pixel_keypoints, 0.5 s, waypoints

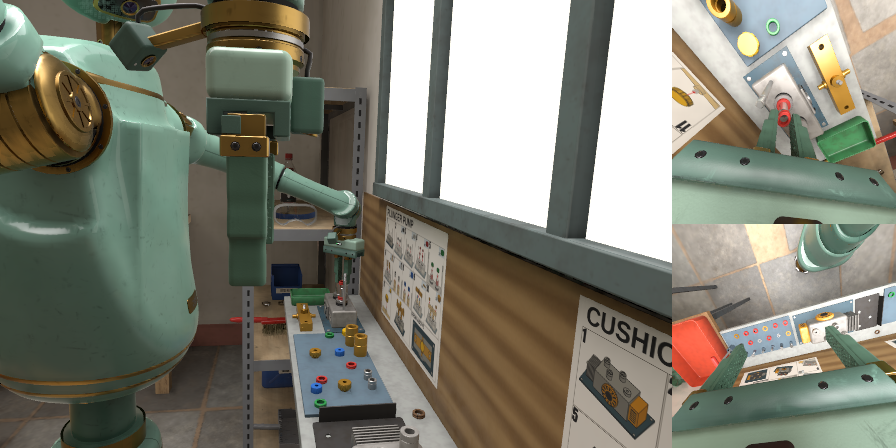R -57 14 316, -3 99 16, -10 -16 98, 110. L 18 158 1273, -4 99 15, -80 -12 58, 17. Base. Camera 480, 3 -99 -16

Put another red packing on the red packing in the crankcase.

R420265499 L507521500501582498510585502 B500500500
